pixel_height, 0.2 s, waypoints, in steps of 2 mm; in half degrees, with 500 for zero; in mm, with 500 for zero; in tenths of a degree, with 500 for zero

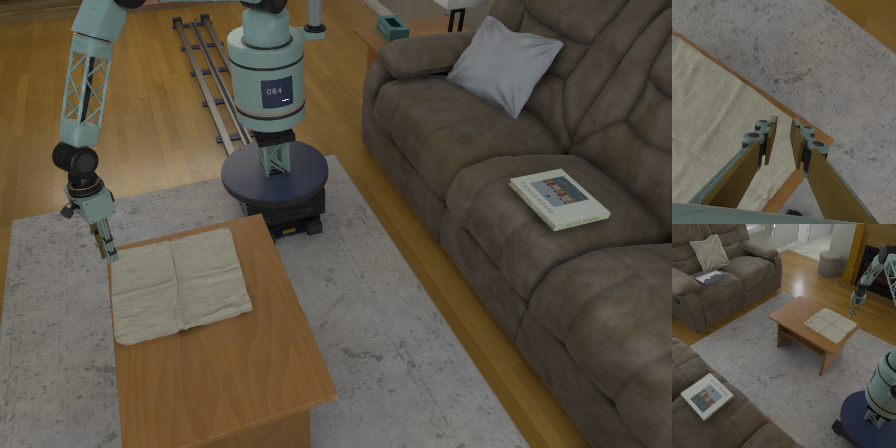R -685 1157 1151, 0 100 -6, -73 4 68, 24. Base. Camera 1688, 1 67 75, 100 -1 0

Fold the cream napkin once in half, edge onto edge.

R107247264504483501500 B500500500
